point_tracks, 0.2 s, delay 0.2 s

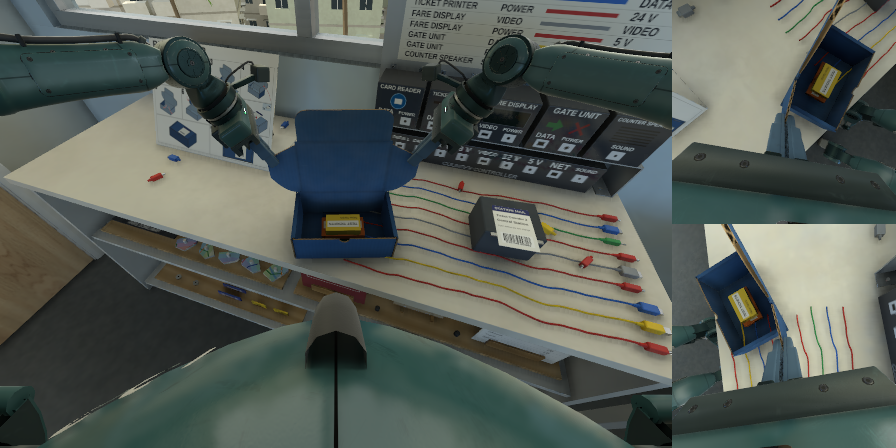R 162 -135 545, -45 48 75, 27 -73 62, 2. L -131 -132 542, 43 47 77, 30 74 -61, 2. Base. Head 0 50. Camera 1257, 0 -64 -76
0: (461.7, 110.2, 0.454)
1: (413.9, 160.1, 0.538)
2: (414.7, 153.9, 0.552)
10: (226.8, 111.7, 0.449)
11: (271.5, 161.4, 0.535)
12: (269.8, 155.1, 0.548)
base: (0.000, 0.000, 0.000)
head: (0.000, 0.872)

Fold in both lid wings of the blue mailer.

0: (451.6, 126.8, 0.422)
1: (405.7, 167.0, 0.525)
2: (412.0, 162.7, 0.534)
10: (239.5, 127.5, 0.418)
11: (280.2, 167.3, 0.523)
12: (273.4, 163.0, 0.531)
